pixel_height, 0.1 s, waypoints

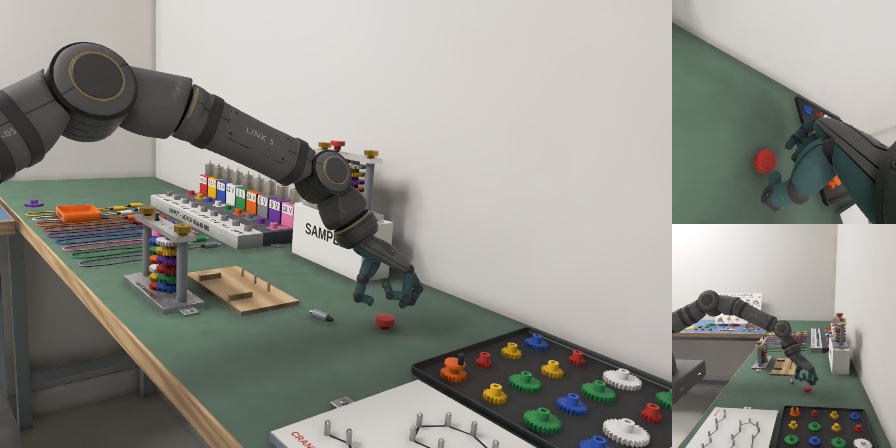R 94 298 799, 0 100 0, 100 0 -3, 23, tips 14 15 90, 13 64 92, 5 37 63. Base. Camera 333, 1 22 98, 100 -7 0

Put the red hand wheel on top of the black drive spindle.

R384312025500511499501t500500500i500500500m500500500 B500499500
